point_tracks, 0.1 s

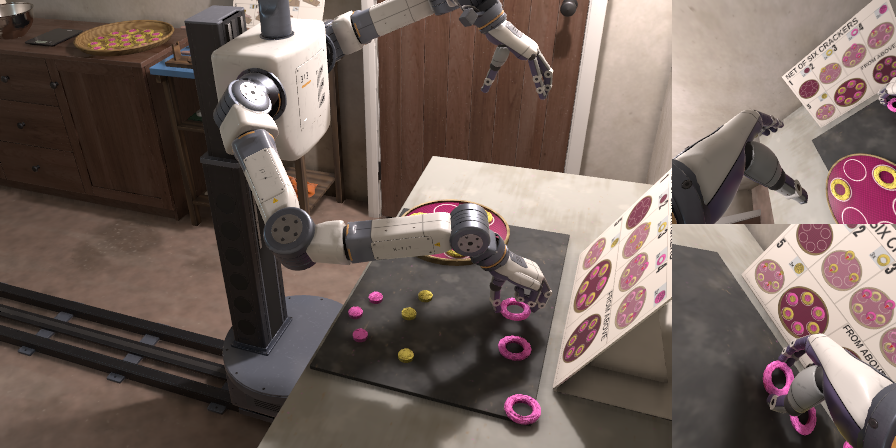R 347 156 1283, 6 84 55, 100 -9 3, 52, tips 15 12 125, 24 79 125, 6 80 125, -10 40 60, -21 40 55. L 369 -278 1377, 6 84 54, -92 -16 34, 96, tips 15 12 123, 21 -106 124, 4 -106 125, -13 -107 122, -28 -104 102. Base. Camera 894, -6 -84 -54
0: (520.7, 253.2, 1.218)
1: (496.3, 305.3, 1.282)
2: (533.4, 302.0, 1.284)
3: (0.015, 0.012, 0.125)
4: (0.024, 0.079, 0.125)
5: (0.006, 0.080, 0.125)
6: (-0.010, 0.040, 0.060)
7: (-0.021, 0.040, 0.055)
10: (518.7, 31.4, 1.312)
11: (485.1, 86.4, 1.397)
12: (542.1, 91.7, 1.357)
13: (0.015, 0.012, 0.123)
14: (0.021, -0.106, 0.124)
15: (0.004, -0.106, 0.125)
16: (-0.013, -0.107, 0.122)
17: (-0.028, -0.104, 0.102)
base: (0.000, 0.000, 0.000)

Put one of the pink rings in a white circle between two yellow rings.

0: (513.3, 234.6, 1.241)
1: (493.3, 286.4, 1.305)
2: (522.2, 283.7, 1.307)
3: (0.015, 0.025, 0.123)
4: (0.023, 0.074, 0.125)
5: (0.006, 0.073, 0.124)
6: (-0.010, 0.041, 0.057)
7: (-0.021, 0.040, 0.053)
10: (518.7, 31.4, 1.312)
11: (485.1, 86.4, 1.397)
12: (542.1, 91.6, 1.357)
